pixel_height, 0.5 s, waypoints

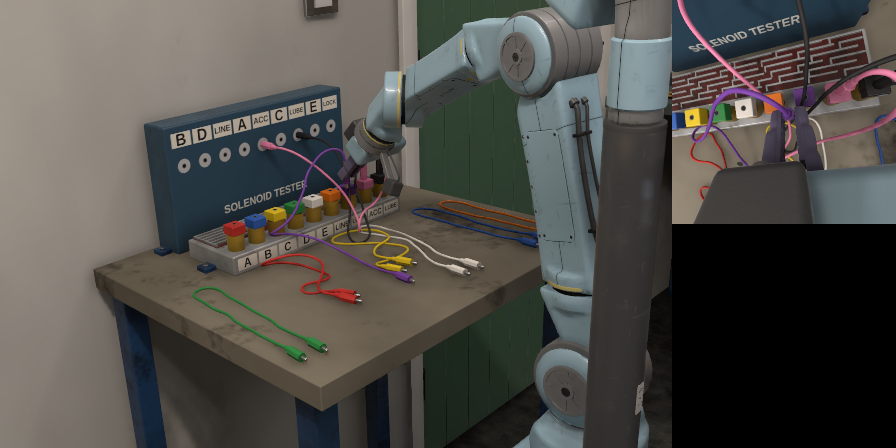R -2 393 1326, -49 73 48, 71 1 70, 11. Camera 504, -2 34 94, 100 5 0

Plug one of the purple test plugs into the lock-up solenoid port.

R342164109500500500489
